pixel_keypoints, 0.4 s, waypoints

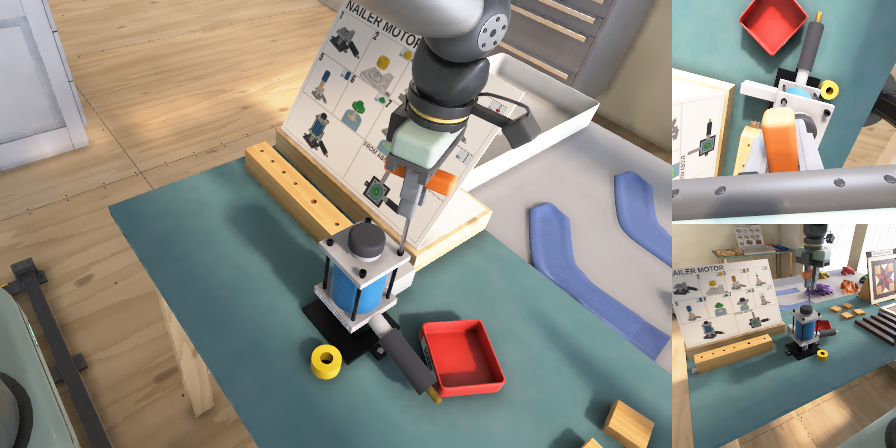R 93 -28 581, -9 70 71, -52 57 -63, 19. Camera 1474, 9 -70 -71

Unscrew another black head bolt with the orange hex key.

R599341499571459488579474509
